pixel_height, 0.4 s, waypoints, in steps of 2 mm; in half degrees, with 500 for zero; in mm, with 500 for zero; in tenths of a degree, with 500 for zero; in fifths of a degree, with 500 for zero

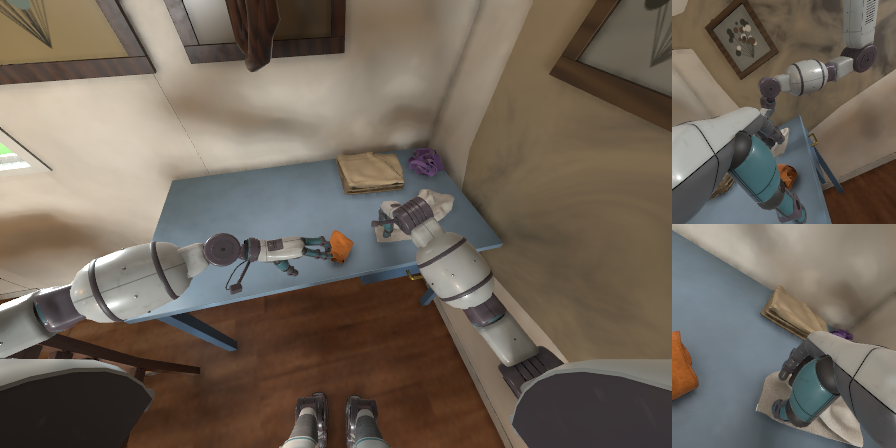R 187 686 516, 0 100 3, -1 -3 100, 35, tips 21 31 153, 30 86 154, 6 85 154. L -80 622 333, 47 88 13, -84 48 -26, 109, tips 22 6 153, 30 -122 156, 6 -125 154. Base. Head 0 52. Camera 1542, 0 79 62, 100 0 0

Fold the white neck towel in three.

R391224440503498501504t501498500i500502500m500502500 L311254469497480507488t500493500i500505498m500508500 B500500500 E501500
